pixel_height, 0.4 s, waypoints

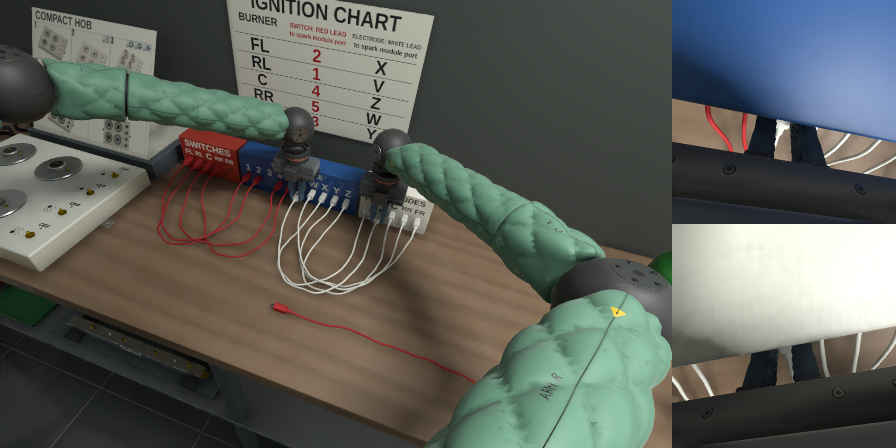R 152 611 676, 0 100 1, 95 0 -32, 14. L -67 611 750, 0 100 1, 95 0 -32, 14. Base. Camera 663, 5 69 72, 100 -7 0

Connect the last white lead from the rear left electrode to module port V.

R378214052500500500486 L298192053500500500486 B500500500
